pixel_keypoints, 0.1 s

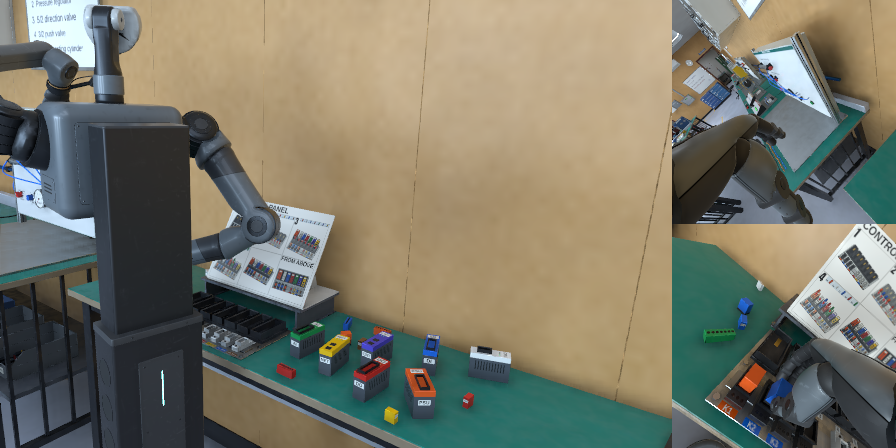R -495 233 1580, -6 97 24, 54 -17 82, 22, tips 16 28 123, 25 66 124, 6 66 124, -13 42 57. L -865 -296 1636, -4 97 24, 68 20 -70, 96, tips 17 13 122, 29 -106 123, 6 -107 125, -18 -107 121. Base. Camera 694, 4 -97 -24

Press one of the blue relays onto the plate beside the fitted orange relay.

R337562502334620505341616498t504533486i499483495m500482492r500499501 L224301500 B500500500
